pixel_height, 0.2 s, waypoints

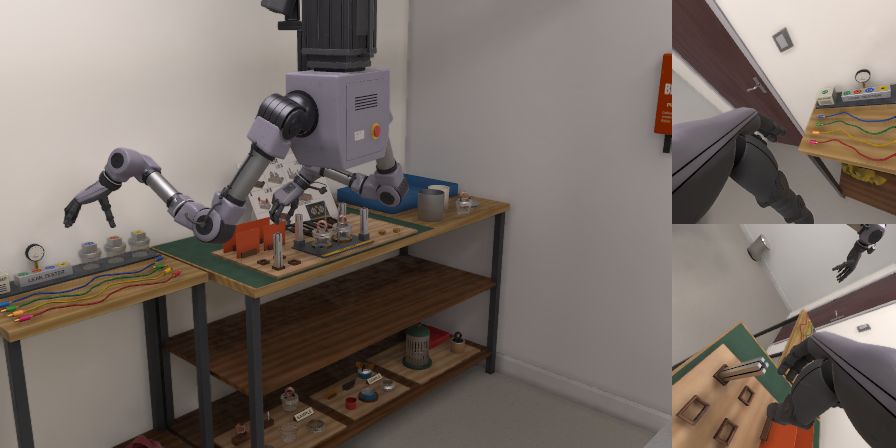R -196 704 2504, -28 92 28, -71 0 -71, 40, tips 15 19 125, 23 74 125, 5 74 125, -11 41 66, -27 38 59. L -707 570 1989, -9 99 9, 100 9 2, 96, tips 15 12 123, 26 -105 124, 5 -106 125, -16 -106 122, -40 -102 103. Base. Camera 897, 0 28 96, 100 0 0

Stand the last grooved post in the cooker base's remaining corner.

R278222184499499499501t500500500i500500500m500500500r500500500l500500500 L091221327t500500500 B500500500
